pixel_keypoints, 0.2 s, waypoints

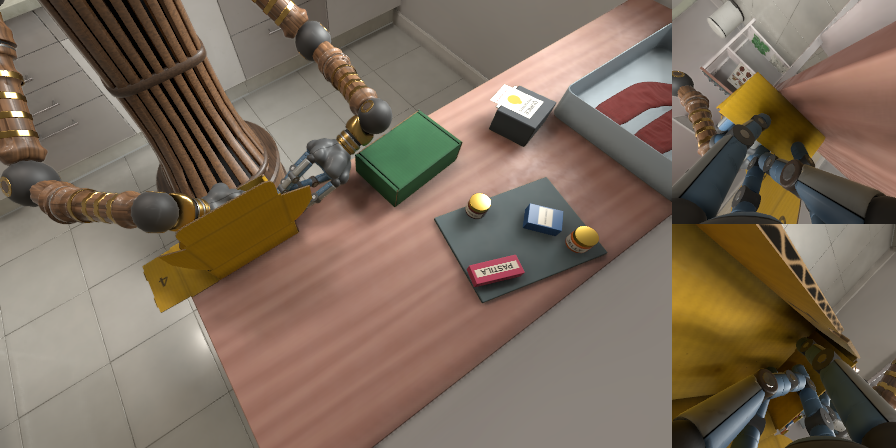R -189 -31 898, 54 -3 84, 64 -63 -44, 0, tips 0 24 161, 32 5 189, -1 30 189, -33 6 190. L -111 -69 887, -72 66 21, 43 19 88, 0, tips 0 -30 158, 33 -6 189, -1 -46 192, -32 -4 189. Base. Camera 1575, -8 -46 -89

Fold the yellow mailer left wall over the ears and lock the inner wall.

R391480502425483502429476502t500501499i500500501m501506502r500496500 L486413504456464508452461509t500500500i505501501m499527494r500500500 B500500500
